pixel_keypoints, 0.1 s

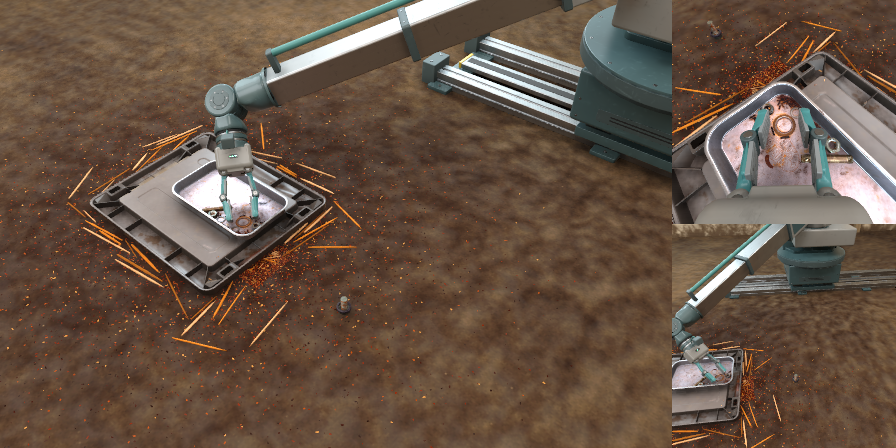R -187 -22 1264, 16 97 -17, -98 14 -10, 38. Camera 898, -4 -72 -69

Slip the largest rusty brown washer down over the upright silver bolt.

R398399503
